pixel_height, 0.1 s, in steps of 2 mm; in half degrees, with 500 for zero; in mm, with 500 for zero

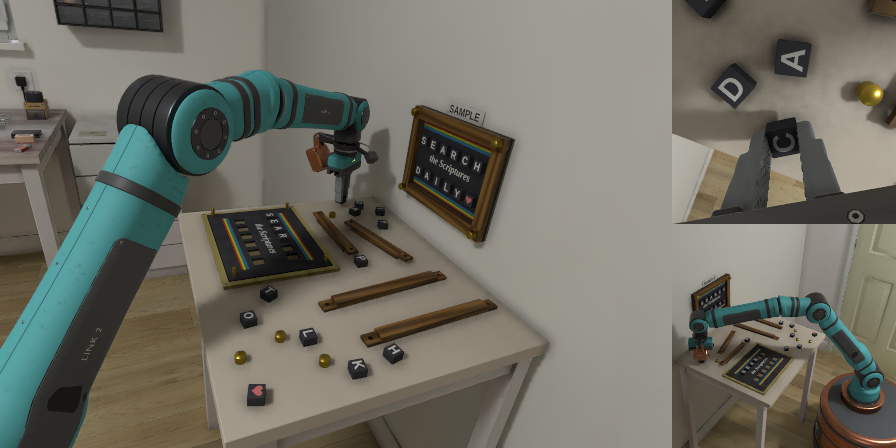R 55 432 1037, 0 100 0, -48 0 -88, 22. Camera 1246, 4 45 89, 100 -9 0

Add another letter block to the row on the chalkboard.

R335191420500512500478
